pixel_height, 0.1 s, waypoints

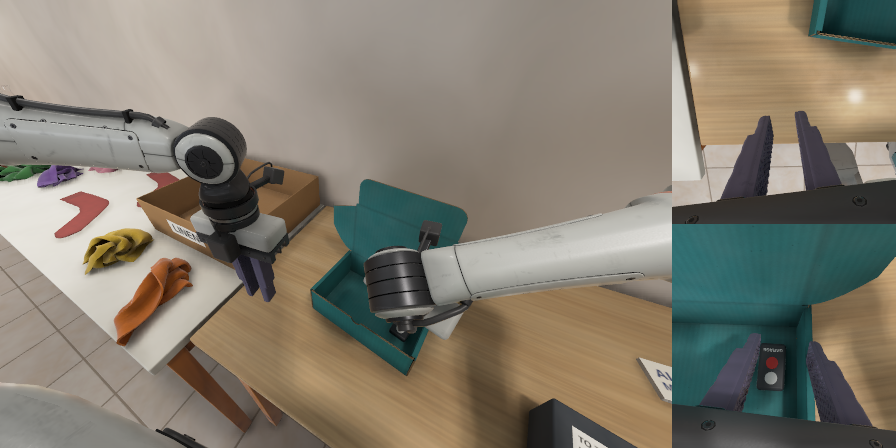R 163 395 257, 39 81 44, 73 2 -68, 49. L -138 349 252, 0 100 0, 93 0 -35, 25. Base. Camera 510, 0 61 79, 100 0 0

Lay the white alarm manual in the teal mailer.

R472323120496522512544 L260289162500500500500 B500500501
